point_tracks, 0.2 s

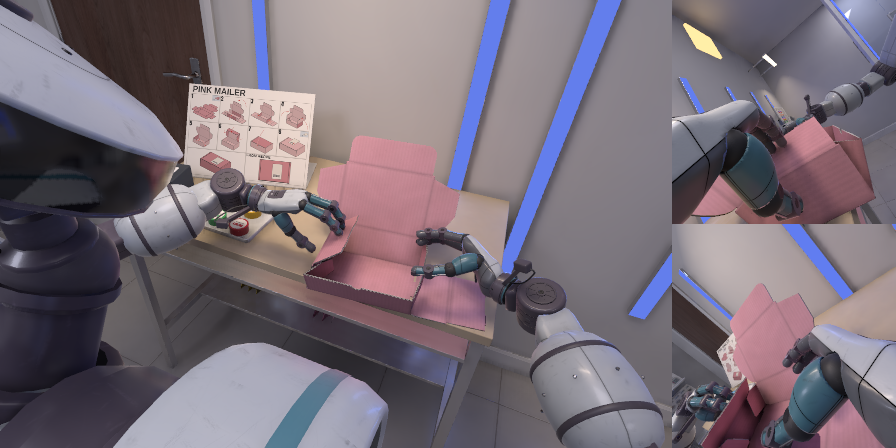R 192 65 862, -95 -1 31, 25 -59 77, 94, tips 22 1 153, 30 116 155, 6 116 155. L -31 30 915, 68 69 26, -69 46 56, 76, tips 21 -10 154, 30 -106 155, 6 -106 155. Base. Camera 1445, 4 -81 -58
0: (479.1, 254.2, 0.825)
1: (419.2, 269.8, 0.818)
2: (423.5, 236.4, 0.906)
3: (0.022, 0.001, 0.153)
4: (0.030, 0.116, 0.155)
5: (0.006, 0.116, 0.155)
10: (285.5, 199.9, 0.884)
11: (308.5, 244.5, 0.942)
12: (335.7, 226.5, 0.888)
13: (0.021, -0.010, 0.154)
14: (0.030, -0.106, 0.155)
15: (0.006, -0.106, 0.155)
base: (0.000, 0.000, 0.000)

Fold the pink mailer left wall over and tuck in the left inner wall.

0: (478.4, 258.2, 0.820)
1: (418.5, 271.7, 0.819)
2: (422.1, 241.9, 0.894)
3: (0.022, 0.011, 0.154)
4: (0.030, 0.109, 0.155)
5: (0.006, 0.105, 0.155)
10: (285.9, 200.1, 0.884)
11: (308.8, 244.6, 0.942)
12: (335.8, 226.8, 0.889)
15: (0.006, -0.105, 0.155)
